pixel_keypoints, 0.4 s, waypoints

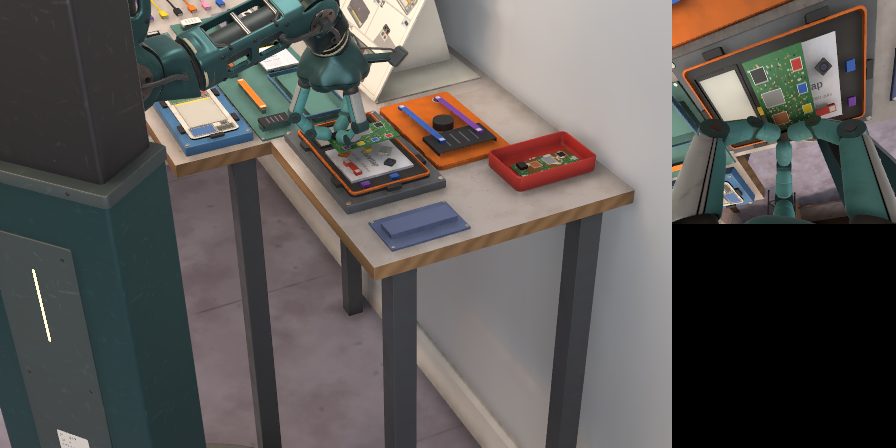R 0 -122 1594, 4 83 55, -39 52 -76, 11, tips 0 -14 136, 12 7 136, -12 7 136. Base. Camera 836, -4 -83 -56

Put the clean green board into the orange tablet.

R478237534485343531479353536t500507495i489494492m511494491 B500500500
